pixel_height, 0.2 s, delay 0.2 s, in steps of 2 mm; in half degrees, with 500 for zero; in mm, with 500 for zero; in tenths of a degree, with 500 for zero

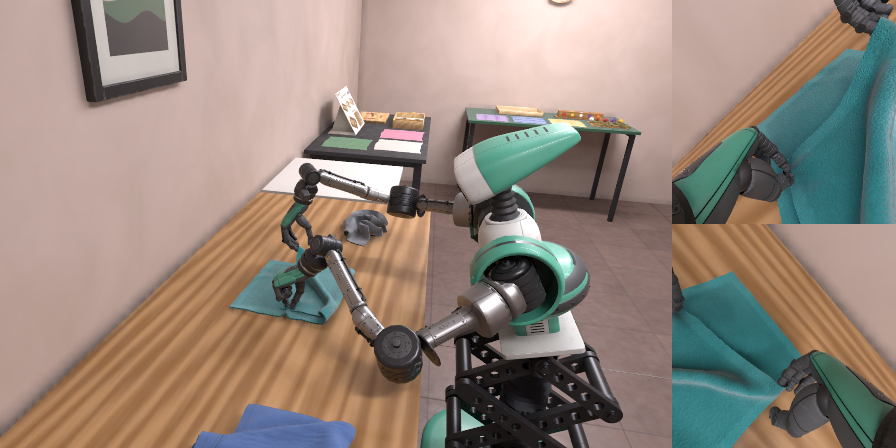R -80 653 1382, 40 92 -2, -92 40 1, 30, tips 15 24 124, 21 69 125, 4 69 126, -12 70 121, -27 72 109. L -100 719 1142, 0 100 -1, 95 -1 -31, 0, tips 15 -39 124, 16 -53 125, 6 -45 63, -10 -43 56, -22 -42 51. Base. Camera 1540, 1 39 92, 100 -3 0

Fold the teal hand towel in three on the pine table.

R304244444500500500486t500507500i500492500m500491500r500492500l500492500 L289301415500500500500t505464480i508535478m500500500r500500500l500500500 B500500500
